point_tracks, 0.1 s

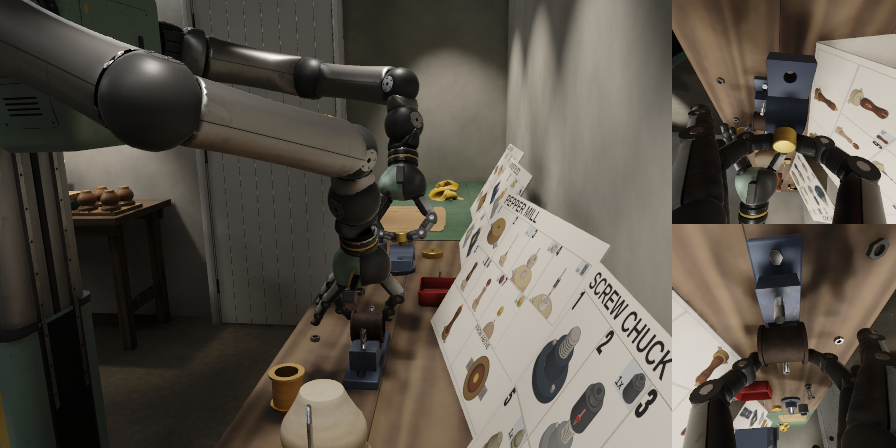R 53 150 929, 12 80 59, -98 -1 20, 47, tips 0 -33 145, 23 86 141, 0 31 146, -23 86 141. L 123 32 1030, -5 98 -21, 98 0 -20, 16, tips 0 18 129, 23 -87 141, 0 -16 131, -23 -77 146. Base. Camera 435, -4 -98 -21
0: (360.1, 257.2, 0.858)
1: (385.9, 311.9, 0.922)
2: (347.1, 310.4, 0.935)
3: (0.000, -0.033, 0.145)
4: (0.023, 0.086, 0.141)
5: (0.000, 0.031, 0.146)
6: (-0.023, 0.086, 0.141)
10: (401.6, 179.0, 1.056)
11: (410.0, 240.1, 1.026)
12: (390.6, 240.0, 1.034)
13: (0.000, 0.018, 0.129)
14: (0.023, -0.087, 0.141)
15: (0.000, -0.016, 0.131)
16: (-0.023, -0.077, 0.146)
base: (0.000, 0.000, 0.000)

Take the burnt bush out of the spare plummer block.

0: (359.4, 244.2, 0.853)
1: (380.9, 300.0, 0.919)
2: (350.6, 299.0, 0.929)
3: (0.000, -0.009, 0.137)
4: (0.023, 0.081, 0.143)
5: (0.000, -0.006, 0.132)
6: (-0.023, 0.082, 0.144)
10: (401.2, 177.3, 1.055)
11: (405.7, 238.4, 1.028)
12: (394.2, 238.3, 1.032)
13: (0.000, 0.007, 0.121)
14: (0.023, -0.089, 0.140)
15: (0.000, 0.004, 0.118)
